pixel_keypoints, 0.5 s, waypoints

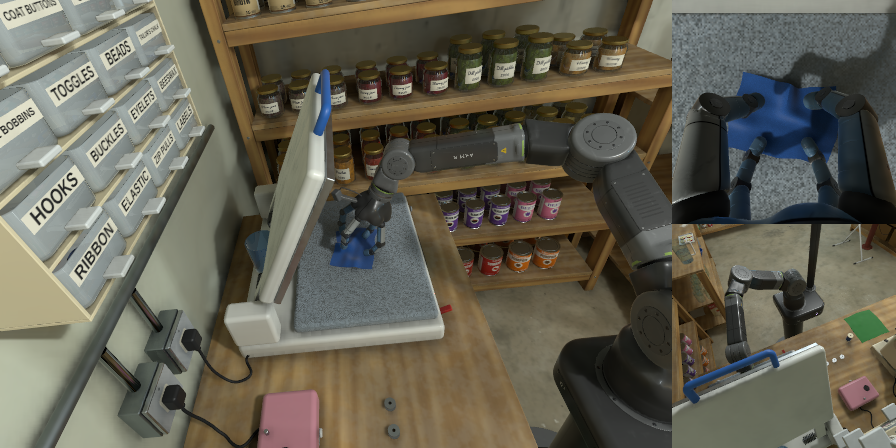R 49 40 963, -35 73 59, 64 -27 72, 70, tips 0 -41 147, 41 0 147, -1 46 146, -45 0 146. Camera 1554, -13 -76 -64

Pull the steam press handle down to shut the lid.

R551434446518496451534486443t500507500i494500500m501488500r509499500
